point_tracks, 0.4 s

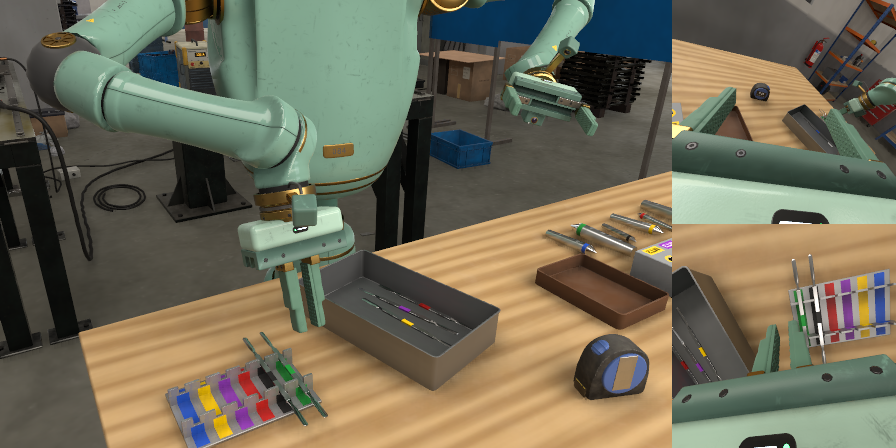R -33 108 638, 17 98 13, -85 21 -48, 13. L 336 -165 855, -12 53 -84, -97 -26 -2, 110. Camera 1289, 0 -91 -41
0: (288.1, 215.2, 0.622)
1: (318.9, 312.8, 0.645)
2: (294.0, 321.1, 0.630)
10: (537.7, 90.9, 0.956)
11: (511.7, 105.1, 0.854)
12: (592.2, 127.1, 0.856)

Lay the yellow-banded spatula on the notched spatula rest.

0: (348.1, 185.8, 0.679)
1: (376.5, 274.7, 0.707)
2: (357.2, 282.8, 0.688)
10: (537.8, 91.0, 0.956)
11: (511.8, 105.2, 0.854)
12: (592.3, 127.1, 0.856)
